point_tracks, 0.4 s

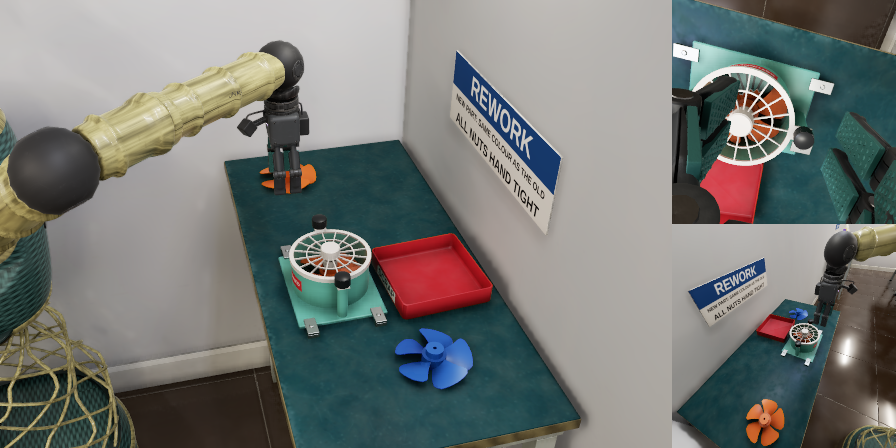R -101 -94 1462, 0 82 58, -20 -57 80, 75. Camera 1025, 0 -82 -58
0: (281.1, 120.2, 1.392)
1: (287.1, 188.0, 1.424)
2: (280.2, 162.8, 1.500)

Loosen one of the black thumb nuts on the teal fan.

0: (295.2, 125.5, 1.428)
1: (286.9, 186.7, 1.474)
2: (306.5, 171.0, 1.522)
